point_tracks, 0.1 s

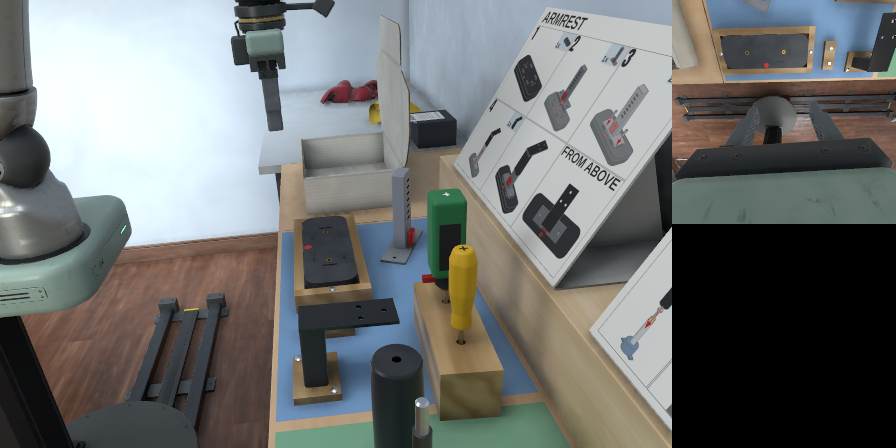R -91 -159 776, 8 90 44, 14 43 -89, 66. Camera 485, -7 -90 -44
0: (262.0, 27.7, 0.723)
1: (272.1, 107.6, 0.814)
2: (274.2, 122.0, 0.737)

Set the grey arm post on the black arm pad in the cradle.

0: (279.7, 27.7, 0.735)
1: (280.8, 107.3, 0.824)
2: (298.9, 119.3, 0.752)
